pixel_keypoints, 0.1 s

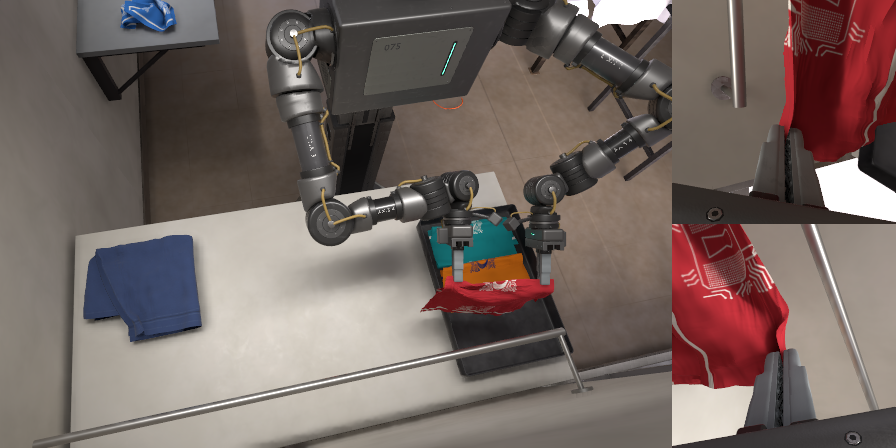R 283 121 1020, 2 100 4, -7 5 -100, 2. L 489 130 1032, 2 100 4, 7 -4 100, 2. Base. Camera 2089, 7 -40 -91

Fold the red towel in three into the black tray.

R619499501620576497621577503 L705505500704581496707582503 B500500500
